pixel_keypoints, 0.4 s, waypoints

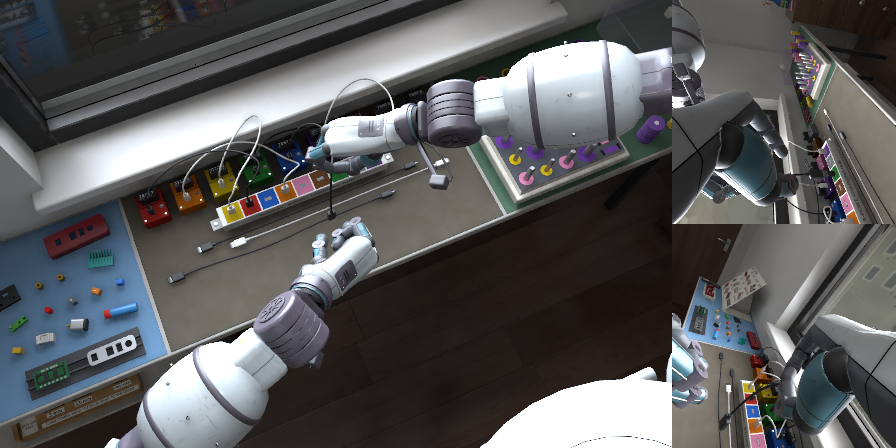R -8 -98 1138, -34 32 89, -94 -20 -29, 0, tips 24 51 134, 28 67 136, 9 56 79. L 1 19 1134, -22 -43 87, -90 44 0, 14, tips 22 -33 153, 23 -82 155, 9 -54 93. Base. Camera 1299, 0 -37 -93

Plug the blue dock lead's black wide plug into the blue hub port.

R521374501t501511494i502489494m499500500 L517567502491524502510509502t500501500i500499500m500500499 B500500500
